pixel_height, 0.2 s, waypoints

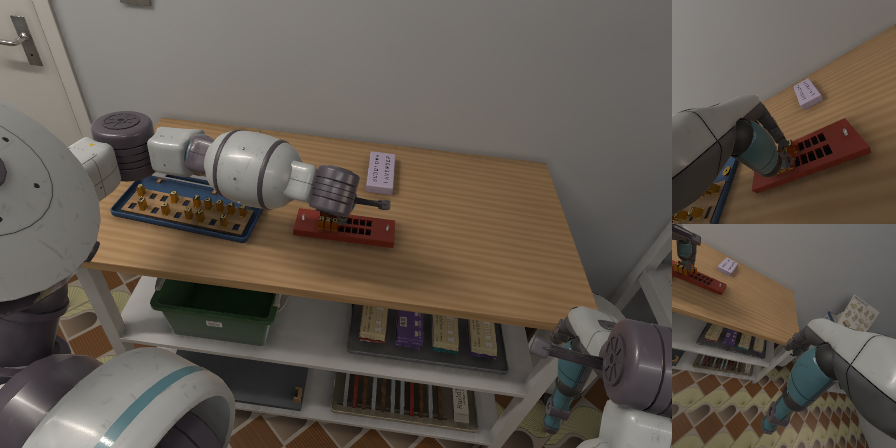R 355 594 328, 0 100 0, 43 0 90, 119, tips 21 -13 152, 30 130 154, 6 130 155. L 61 751 822, 3 98 18, -1 18 -98, 0, tips 21 -44 153, 24 -74 155, 9 -55 79. Base. Camera 831, 4 69 72, 100 -6 0

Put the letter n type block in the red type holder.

R559375237t500500500 L341214074500500500499t503483494i503517494m500499499 B500500500
